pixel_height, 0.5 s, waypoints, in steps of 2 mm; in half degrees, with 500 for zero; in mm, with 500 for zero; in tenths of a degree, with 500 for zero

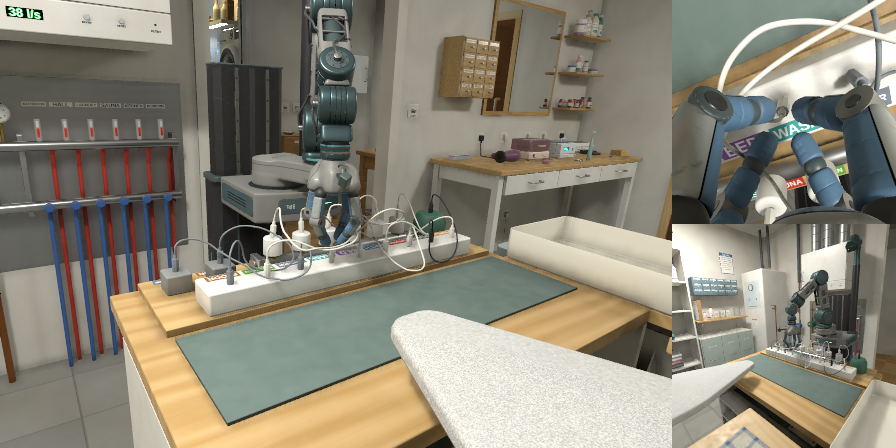R 4 280 881, 0 100 0, -83 1 55, 26, tips 0 -22 158, 22 0 157, 0 22 157, -22 0 157. Base. Camera 1180, 1 28 96, 100 -4 0

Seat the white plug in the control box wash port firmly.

R331247436500500500488t500504499i496500499m500495499r505500499 B500500500
